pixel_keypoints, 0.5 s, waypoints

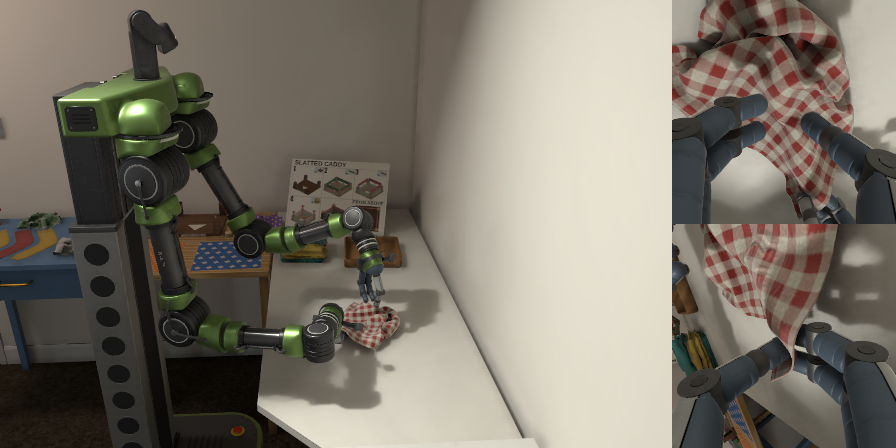R 7 288 1537, 16 34 93, -14 94 -32, 0, tips 0 -3 141, 12 5 144, -12 5 144. L 107 220 1615, 6 96 28, 42 23 -88, 25, tips 0 21 146, 12 -20 147, -12 -21 146. Base. Camera 914, 0 -92 -38

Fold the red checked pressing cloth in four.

R494642500t500517490i500486492m500486493 L524541537525600542523593537t500500500i500500500m500500500 B500500500
